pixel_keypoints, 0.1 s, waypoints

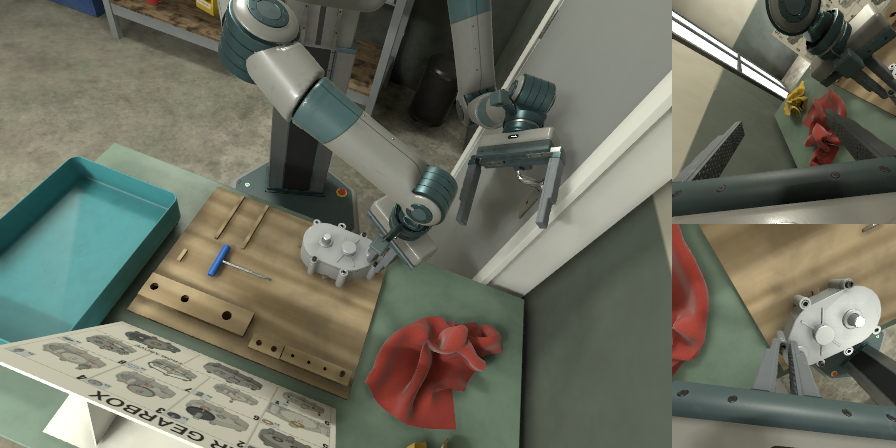R 85 77 819, -21 46 86, -57 -77 27, 15. L 282 -10 686, -34 90 -28, -68 -3 73, 128. Base. Camera 757, 18 -58 -79

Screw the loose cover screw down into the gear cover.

R560517499548554510532554489 L676402500622489500707492500 B500500500
